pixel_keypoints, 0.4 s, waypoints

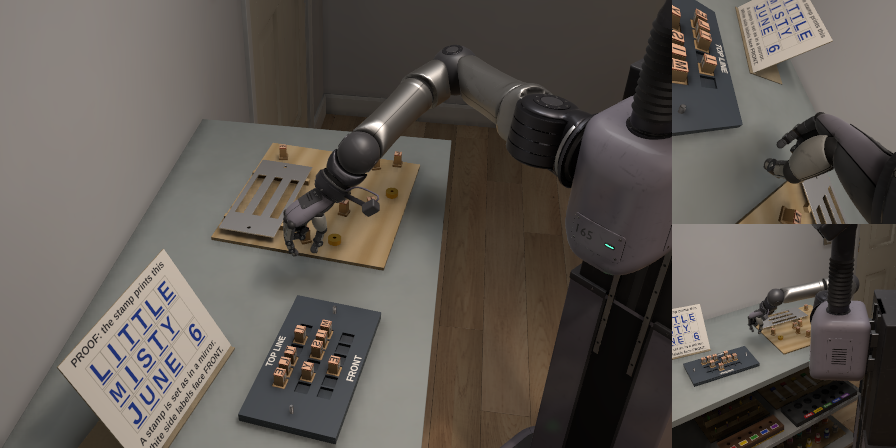R -55 44 1366, -2 79 61, -96 15 -22, 11, tips 13 23 104, 12 56 106, 6 37 62, -8 34 55. Base. Camera 935, 0 -80 -61

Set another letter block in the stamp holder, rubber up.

R488381589494455589481467580t500500500i500500500m500500500r500500500 B500500500
